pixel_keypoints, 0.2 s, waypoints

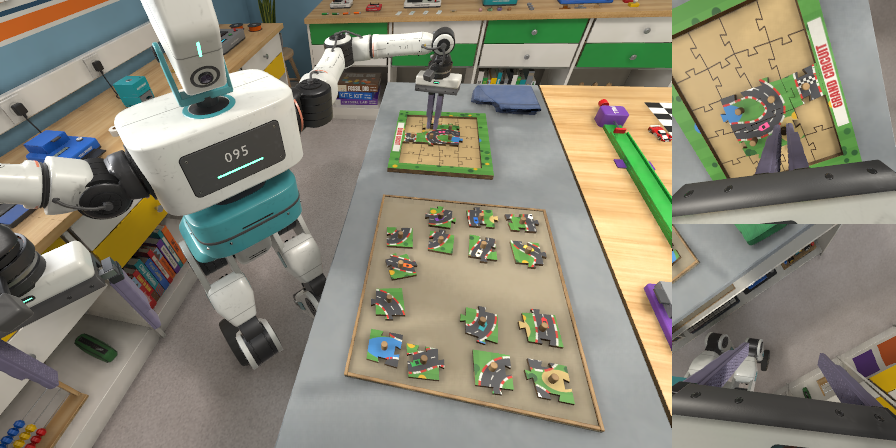R -331 174 476, 8 70 71, -81 47 -36, 128. L 326 -336 1131, 8 70 71, -90 -26 36, 10. Base. Camera 628, -8 -70 -71

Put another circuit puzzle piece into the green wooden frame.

R209613499 L599299502587350505602353498 B500500500
